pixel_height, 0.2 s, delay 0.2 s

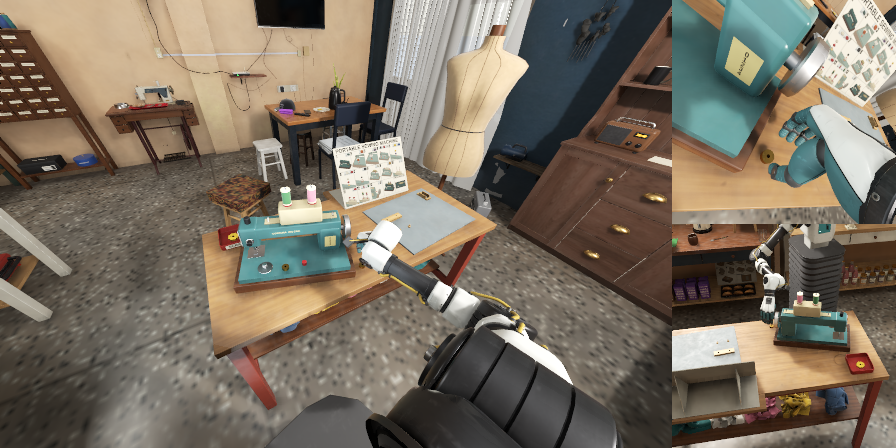R 111 619 558, -1 100 1, -18 -1 98, 42, tips 15 18 124, 21 75 125, 4 75 125, -12 76 122, -28 78 109. Base. Head -39 38. Camera 682, 1 64 77, 100 -2 0

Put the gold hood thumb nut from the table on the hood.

R362256056500500499501t500500500i500500500m500500500r500500500l500500500 B500500500
